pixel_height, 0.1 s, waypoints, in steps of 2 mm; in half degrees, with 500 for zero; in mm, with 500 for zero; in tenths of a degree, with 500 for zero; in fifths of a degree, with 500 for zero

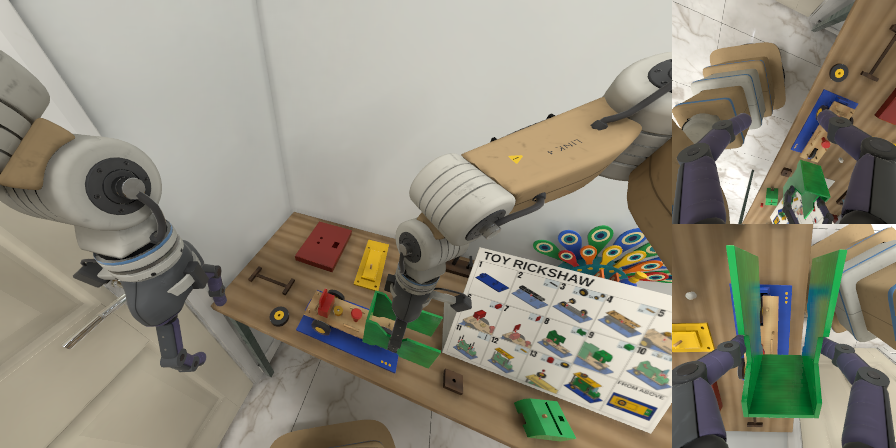R 123 440 204, 0 100 0, -39 0 -92, 63, tips 0 -41 146, 0 39 146. L -180 320 145, 1 100 0, -4 0 100, 65, tips 0 42 146, 0 -40 147. Base. Head -7 41. Camera 1415, 0 66 75, 100 0 0

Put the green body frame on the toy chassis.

R397322488500501500485t500538488i500447478 L208325548500500500499t500500500i500500500 B505509500 E495501
